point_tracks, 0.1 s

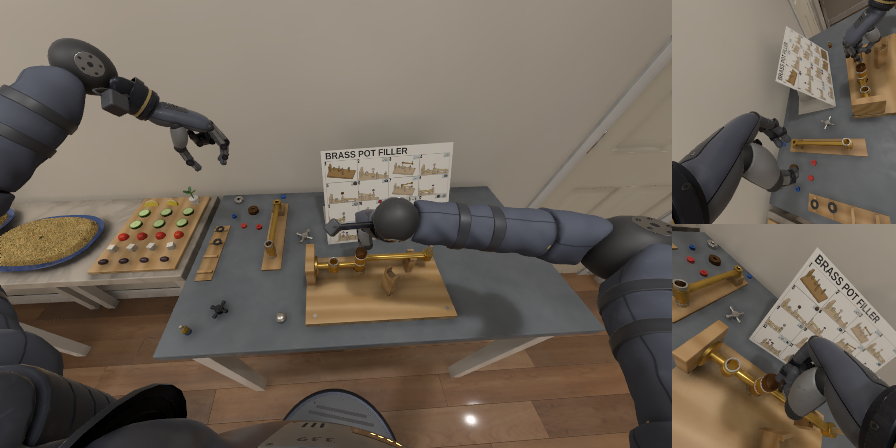R 68 51 577, 0 68 73, -13 -73 67, 0, tips 21 44 80, 17 48 124, 6 44 75, -10 40 66, -22 39 60. L -297 -146 526, 0 68 74, -81 43 -40, 39, tips 15 -19 124, 24 -74 125, 6 -74 125, -10 -40 66, -21 -39 60. Base. Camera 608, 0 -68 -73
0: (366.3, 208.9, 0.489)
1: (362.1, 245.8, 0.571)
2: (360.5, 239.7, 0.584)
3: (0.021, 0.044, 0.080)
4: (0.017, 0.048, 0.124)
5: (0.006, 0.044, 0.075)
6: (-0.010, 0.040, 0.066)
7: (-0.022, 0.039, 0.060)
10: (183.0, 106.4, 0.437)
11: (195.0, 164.7, 0.514)
12: (221.3, 156.7, 0.537)
13: (0.015, -0.019, 0.124)
14: (0.024, -0.074, 0.125)
15: (0.006, -0.074, 0.125)
16: (-0.010, -0.040, 0.066)
17: (-0.021, -0.039, 0.060)
base: (0.000, 0.000, 0.000)

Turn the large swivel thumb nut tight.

0: (366.4, 208.9, 0.489)
1: (362.2, 245.8, 0.571)
2: (360.6, 239.7, 0.584)
3: (0.021, 0.044, 0.086)
4: (0.017, 0.052, 0.126)
5: (0.006, 0.044, 0.078)
10: (183.0, 106.4, 0.437)
11: (195.0, 164.8, 0.514)
12: (221.3, 156.7, 0.537)
